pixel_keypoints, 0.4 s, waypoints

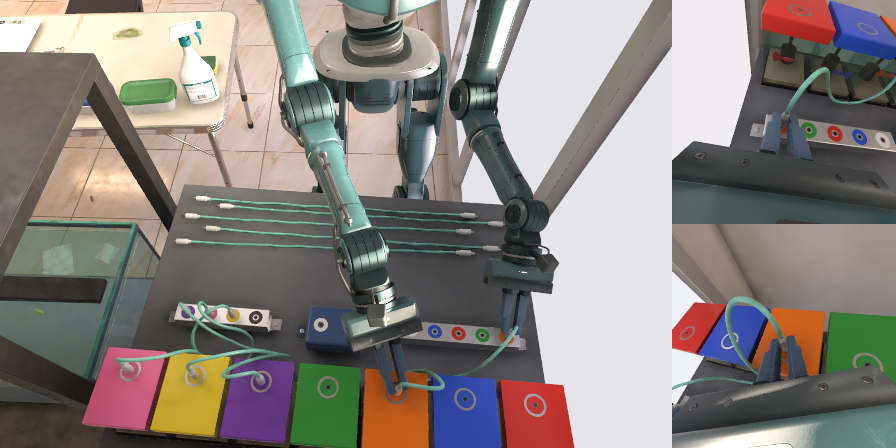R 92 243 696, 25 97 6, -95 25 -16, 10. L 325 191 842, -11 99 5, -99 -12 9, 10. Base. Camera 881, -1 -53 -85

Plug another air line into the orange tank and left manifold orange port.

R538629522563735523550740525 L678563514664654517675656518 B500500500
